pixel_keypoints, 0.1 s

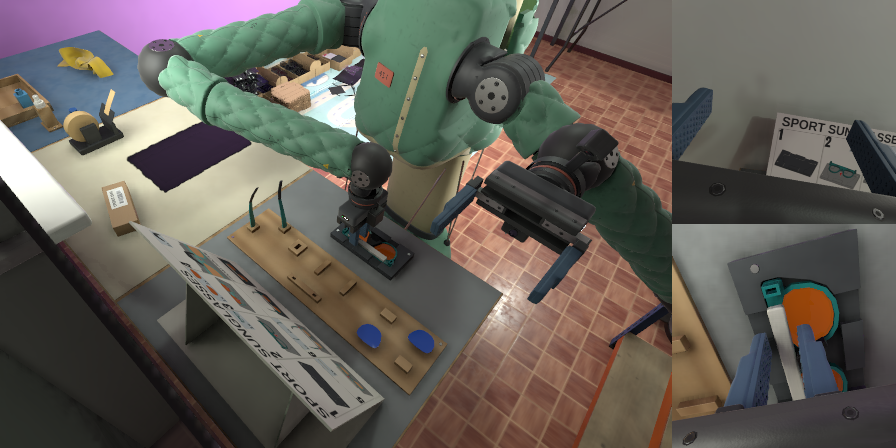R 52 27 886, -5 65 76, 68 -54 50, 23. L 161 32 413, -71 56 -42, -70 -55 45, 110. Camera 719, 5 -66 -75

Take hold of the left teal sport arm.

R528456490515520490527503492 L704455500600494500706601500
